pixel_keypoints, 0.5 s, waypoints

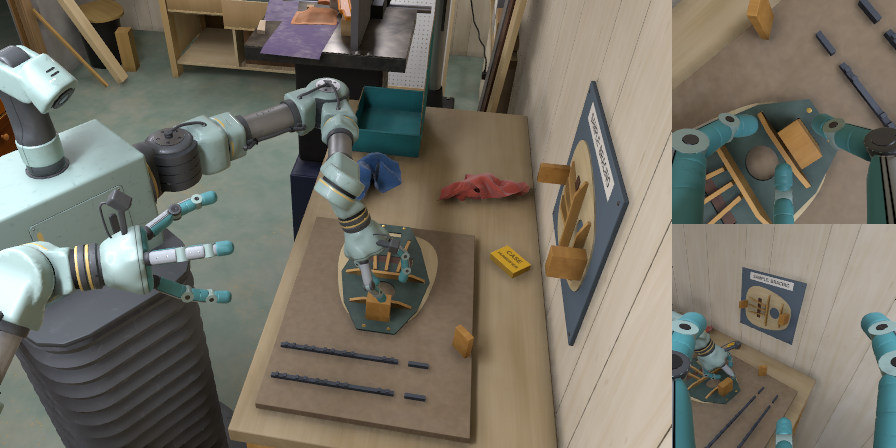R -161 33 844, 95 -14 27, 26 84 -47, 142, tips 0 -82 147, 71 41 147, -71 41 147. L 102 122 1263, 40 81 43, -31 56 -76, 55, tips 0 37 147, 30 -18 147, -30 -18 146. Base. Camera 1033, 0 -76 -65

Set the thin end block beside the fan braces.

R291555500373461500393614500 L589521494597618465627592450t500500500i501500500m499500500 B500500500
